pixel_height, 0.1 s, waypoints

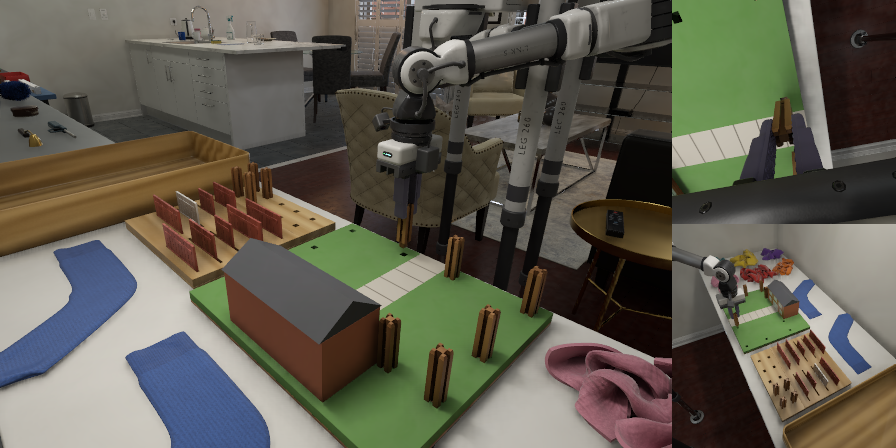R 120 294 672, 0 100 0, 73 0 68, 17. Base. Camera 406, 0 43 90, 100 0 0

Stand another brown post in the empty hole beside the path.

R405210107499500500483 B500500500
